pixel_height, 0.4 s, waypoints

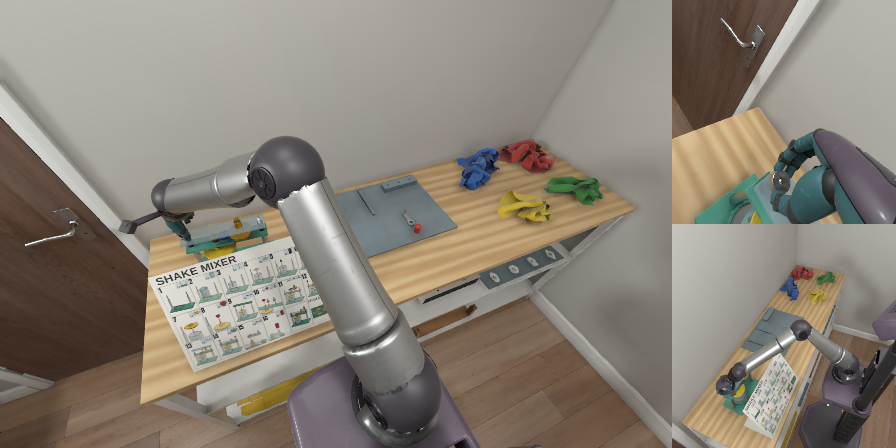R -432 608 490, 1 100 -2, -70 2 72, 20, tips 13 30 124, 24 64 125, 6 65 126, -10 40 59, -21 40 53. Base. Camera 832, 0 75 66, 100 0 0

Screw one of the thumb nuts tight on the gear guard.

R183233225502613500484t505514496i499495498m500490497r500501499l500501498 B500500500
